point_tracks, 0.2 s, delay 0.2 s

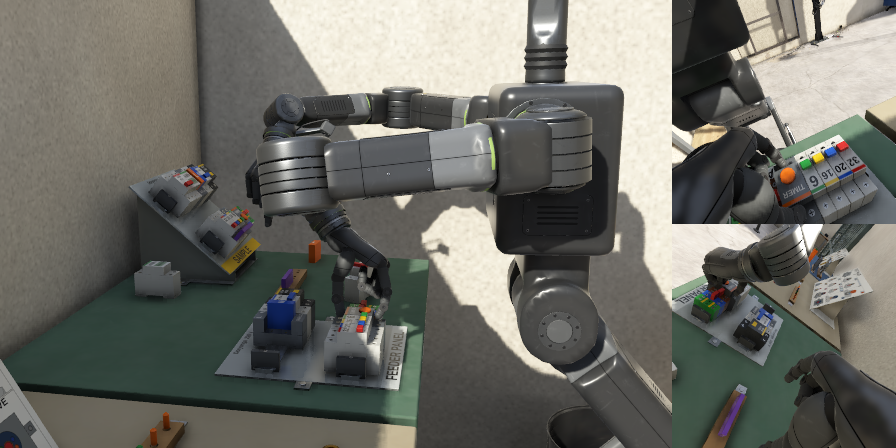R -122 -18 1326, -1 97 23, -23 22 -95, 55, tips 15 -1 125, 15 94 126, 6 44 74, -10 40 66, -21 39 60. L 41 140 1066, -7 99 -10, -98 -6 18, 32, tips 16 -14 124, 15 -76 125, 7 -45 63, -10 -43 56, -22 -42 51. Base. Camera 458, 1 -97 -23
0: (273.9, 155.0, 1.298)
1: (280.5, 210.3, 1.361)
2: (268.7, 218.0, 1.291)
3: (0.015, -0.001, 0.125)
4: (0.015, 0.094, 0.126)
5: (0.006, 0.044, 0.074)
6: (-0.010, 0.040, 0.066)
7: (-0.021, 0.039, 0.060)
10: (365.6, 235.9, 1.078)
11: (344.9, 307.9, 1.070)
12: (376.2, 310.4, 1.061)
13: (0.016, -0.014, 0.124)
14: (0.015, -0.076, 0.125)
15: (0.007, -0.045, 0.063)
16: (-0.010, -0.043, 0.056)
17: (-0.022, -0.042, 0.051)
base: (0.000, 0.000, 0.000)

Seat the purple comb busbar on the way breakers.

0: (284.0, 193.3, 1.308)
1: (289.1, 246.4, 1.372)
2: (280.0, 256.2, 1.300)
4: (0.015, 0.094, 0.125)
5: (0.006, 0.044, 0.075)
6: (-0.009, 0.040, 0.066)
10: (359.4, 204.5, 1.037)
11: (340.4, 280.0, 1.029)
12: (374.5, 281.0, 1.026)
13: (0.015, -0.013, 0.125)
14: (0.015, -0.079, 0.125)
15: (0.007, -0.044, 0.073)
16: (-0.010, -0.041, 0.063)
17: (-0.021, -0.040, 0.057)
